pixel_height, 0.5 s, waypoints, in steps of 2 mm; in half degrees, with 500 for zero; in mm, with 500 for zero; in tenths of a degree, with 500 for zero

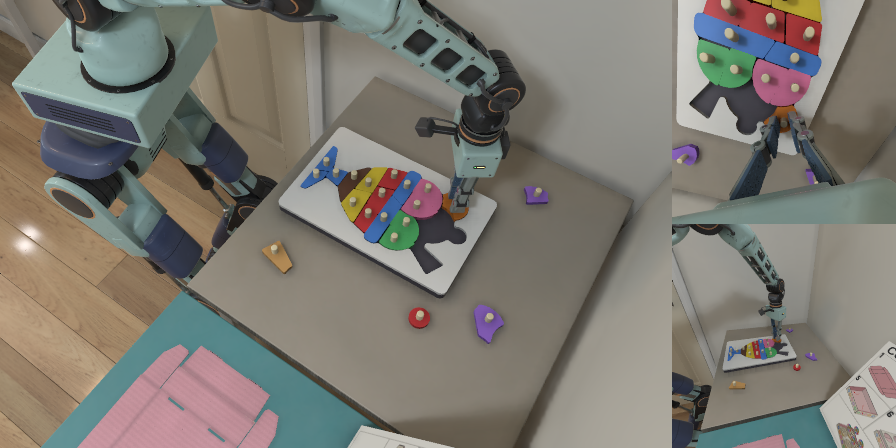R 218 839 565, 1 100 0, -1 0 100, 19. Base. Camera 1634, 0 86 52, 100 0 0

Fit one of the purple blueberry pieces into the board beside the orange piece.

R469187409500501500510 B500500500
